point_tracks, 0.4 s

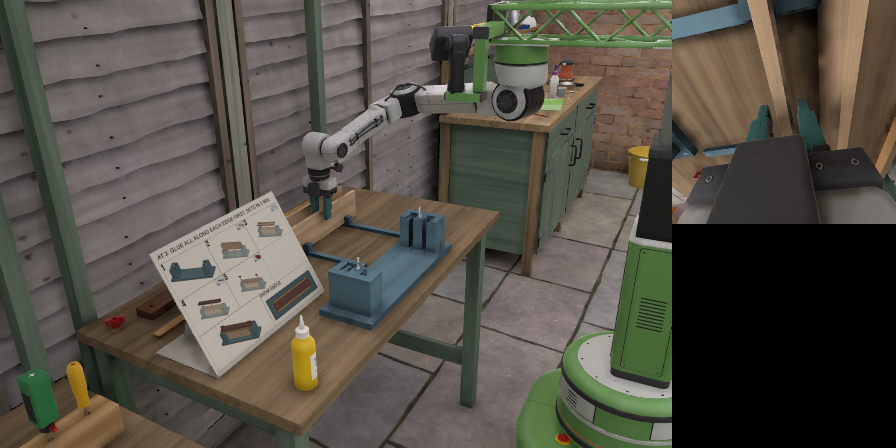R -45 -30 1881, 4 92 40, -85 -17 49, 34. Base. Camera 800, -4 -92 -39
0: (318.6, 177.1, 1.833)
1: (327.9, 214.7, 1.868)
2: (313.5, 211.9, 1.894)
base: (0.000, 0.000, 0.000)

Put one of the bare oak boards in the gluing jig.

0: (318.5, 177.1, 1.833)
1: (323.2, 213.8, 1.876)
2: (317.9, 212.7, 1.886)
